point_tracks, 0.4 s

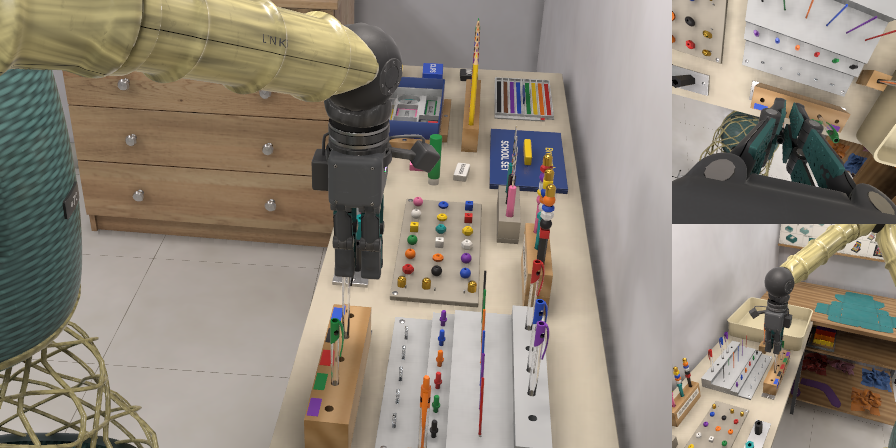R 26 39 1045, 1 85 52, -15 52 -84, 9. Camera 744, 0 -85 -52
0: (357.9, 163.9, 0.982)
1: (359.5, 250.8, 1.057)
2: (356.3, 264.7, 1.033)

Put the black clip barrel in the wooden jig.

0: (357.9, 170.1, 0.986)
1: (359.1, 258.4, 1.057)
2: (356.8, 268.2, 1.040)
